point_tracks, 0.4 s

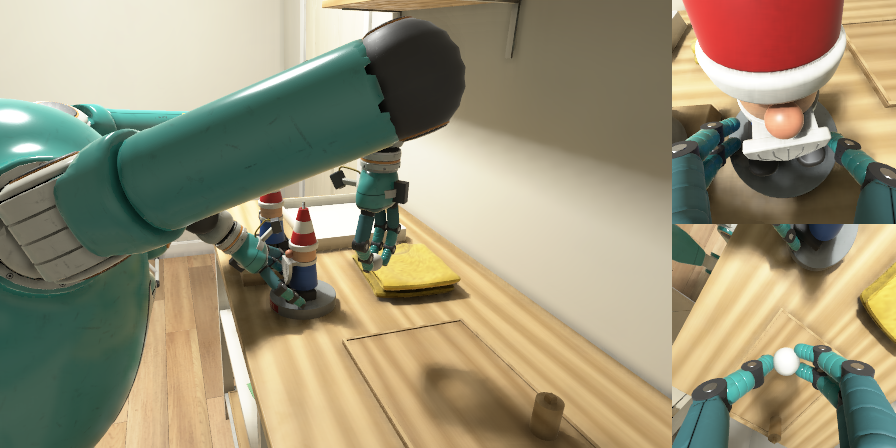R 59 55 774, -4 93 36, 51 -29 81, 19, tips 0 -18 145, 12 18 146, -12 18 146. L -81 121 965, 68 59 43, 19 42 -89, 91, tips 0 54 146, 12 -54 147, -12 -54 147. Base. Camera 499, 3 -93 -35
0: (377.5, 184.5, 0.731)
1: (366.6, 262.0, 0.758)
2: (377.7, 253.3, 0.790)
3: (0.000, -0.018, 0.145)
4: (0.012, 0.018, 0.146)
5: (-0.012, 0.018, 0.146)
10: (247.7, 249.8, 0.914)
11: (297.2, 300.3, 0.916)
12: (290.5, 270.4, 1.014)
13: (0.000, 0.054, 0.146)
14: (0.012, -0.054, 0.147)
15: (-0.012, -0.054, 0.147)
base: (0.000, 0.000, 0.000)

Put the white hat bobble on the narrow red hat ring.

0: (342.3, 136.3, 0.790)
1: (337.7, 209.0, 0.822)
2: (340.7, 204.5, 0.844)
3: (0.000, -0.011, 0.142)
4: (0.012, 0.013, 0.144)
5: (-0.012, 0.013, 0.145)
10: (248.4, 253.2, 0.916)
11: (297.3, 304.5, 0.919)
12: (290.3, 272.9, 1.019)
13: (0.000, 0.057, 0.146)
